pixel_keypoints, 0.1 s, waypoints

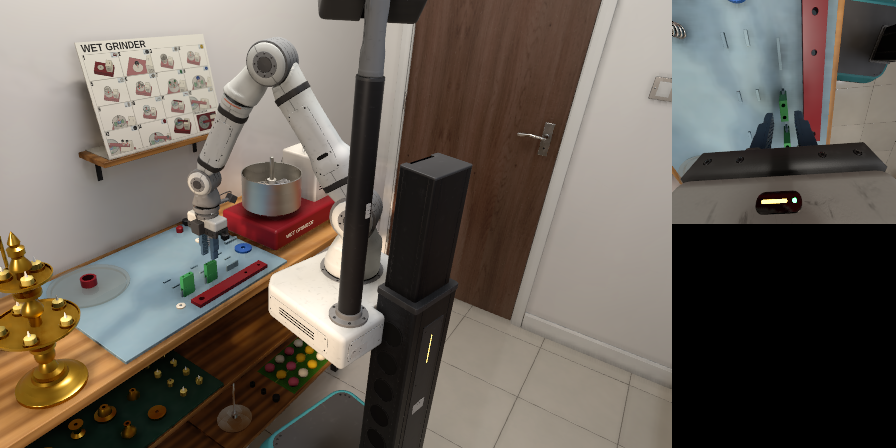R -360 81 1380, -6 89 46, 82 31 -48, 29. Base. Camera 1611, 6 -89 -46

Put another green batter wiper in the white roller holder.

R371494506368545506380553506 B500500500
